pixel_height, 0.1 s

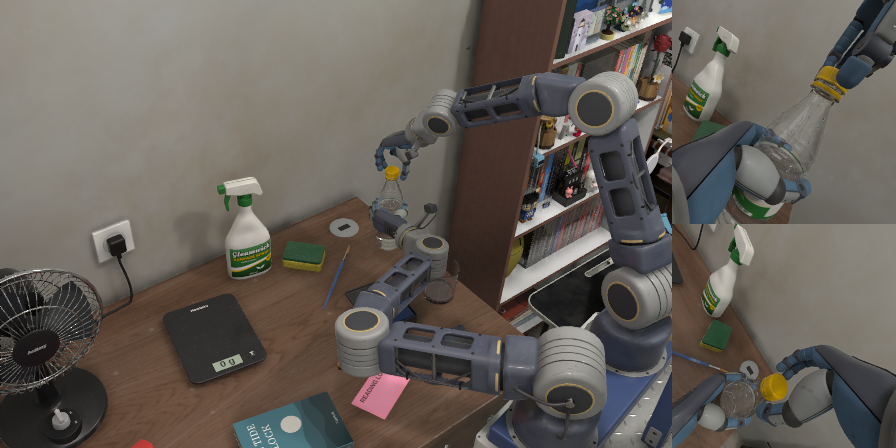R 145 1001 1395, 0 100 0, -75 0 67, 44, tips 13 11 104, 20 68 105, 5 67 105, -8 34 55. L 147 1109 1415, 15 13 98, 99 0 -15, 36, tips 12 -11 104, 17 -59 104, 4 -58 106, -10 -61 102. Camera 1263, 1 64 77, 100 -2 0

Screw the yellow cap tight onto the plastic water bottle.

R391169263500458501499t500500500i500500500m500501500r500500500 L389201155500500500486t500479497i500513497m500510497r500506499
